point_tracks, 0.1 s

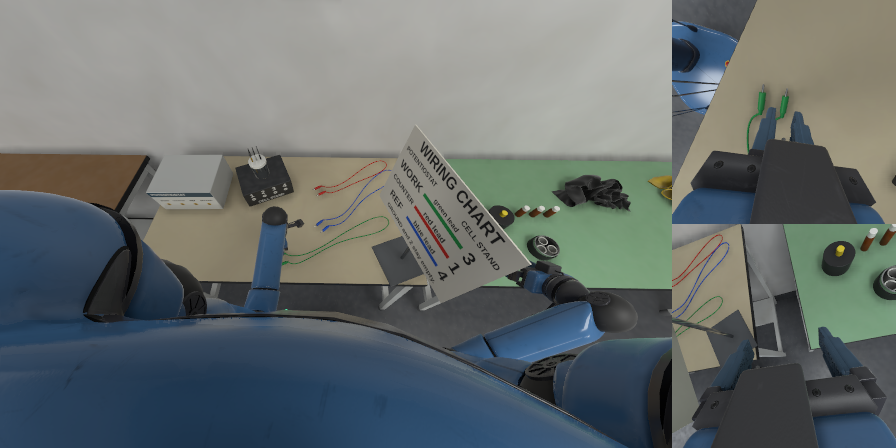R 514 120 650, -3 -22 97, 100 8 4, 94. L -224 101 884, -15 54 83, -37 -81 45, 24. Base. Camera 882, 0 -49 -87
0: (552.3, 284.5, 0.533)
1: (493.2, 262.9, 0.648)
2: (531.0, 265.5, 0.653)
10: (276.2, 233.6, 0.785)
11: (276.7, 243.9, 0.894)
12: (279.6, 253.5, 0.875)
base: (0.000, 0.000, 0.000)

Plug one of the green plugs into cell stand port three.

0: (552.2, 284.4, 0.534)
1: (493.2, 262.8, 0.648)
2: (530.9, 265.5, 0.653)
10: (276.6, 234.1, 0.789)
11: (277.0, 244.3, 0.898)
12: (279.9, 253.9, 0.878)
